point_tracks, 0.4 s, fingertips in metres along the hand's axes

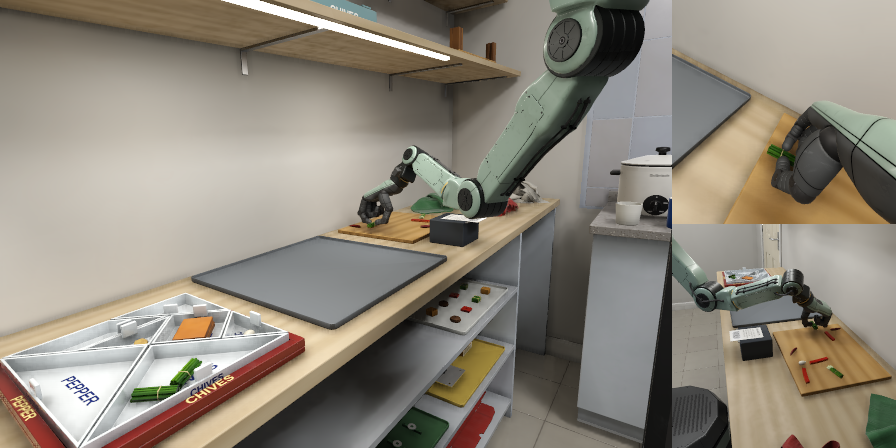R 126 6 1359, -10 99 2, -79 -9 60, 3, tips 22 39 129, 24 70 131, 8 53 81, -13 50 72. Base. Camera 333, -4 -98 -21
0: (375.8, 189.4, 1.357)
1: (375.1, 225.0, 1.352)
2: (369.2, 224.3, 1.366)
3 thumb: (0.022, 0.039, 0.129)
4 index: (0.024, 0.070, 0.131)
5 middle: (0.008, 0.053, 0.081)
6 ring: (-0.013, 0.050, 0.072)
base: (0.000, 0.000, 0.000)

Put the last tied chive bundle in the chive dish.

0: (370.5, 183.0, 1.333)
1: (369.7, 219.2, 1.328)
2: (364.4, 218.7, 1.340)
3 thumb: (0.022, 0.041, 0.127)
4 index: (0.024, 0.067, 0.130)
6 ring: (-0.013, 0.049, 0.072)
